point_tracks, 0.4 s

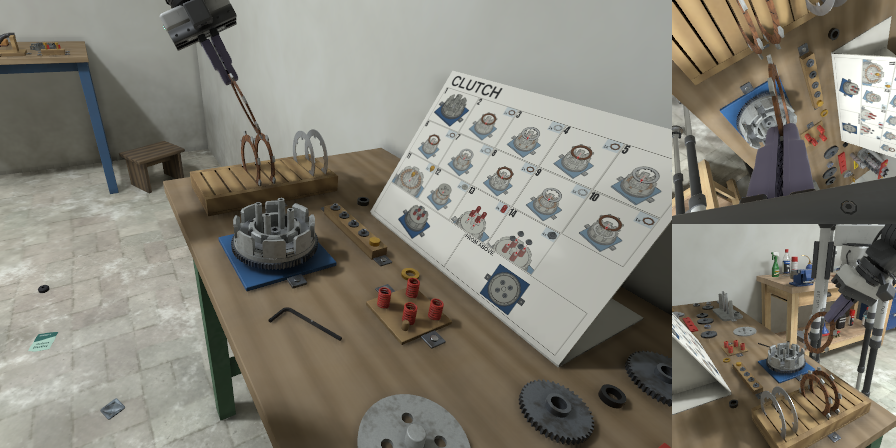R -183 -253 696, 44 87 23, 87 -48 14, 2. Base. Camera 392, 5 -86 -51
0: (191.3, 4.8, 0.668)
1: (222.0, 77.3, 0.694)
2: (233.8, 71.7, 0.697)
base: (0.000, 0.000, 0.000)

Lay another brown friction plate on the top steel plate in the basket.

0: (178.7, 30.1, 0.643)
1: (226.8, 95.4, 0.666)
2: (235.9, 87.2, 0.665)
